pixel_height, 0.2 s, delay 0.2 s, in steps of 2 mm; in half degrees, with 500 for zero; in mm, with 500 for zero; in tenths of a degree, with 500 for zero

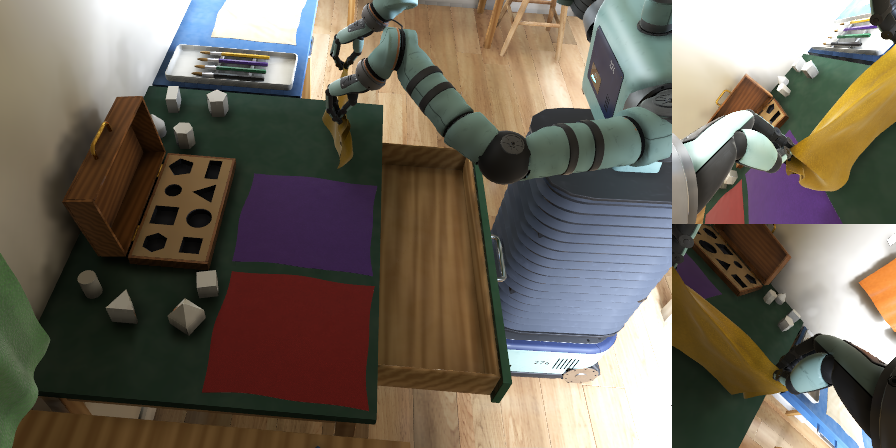R 63 762 1136, 0 100 0, -100 0 6, 0, tips 15 42 101, 18 53 105, 5 49 104. L 46 762 949, -1 100 0, 100 1 -6, 0, tips 12 -42 100, 19 -43 106, 3 -40 107. Base. Camera 1728, 4 76 65, 100 -5 0

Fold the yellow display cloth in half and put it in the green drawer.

R363074484500500500500t504531477i498475488m499489495 L357128483500500500500t506472479i495531481m503516489 B500500500
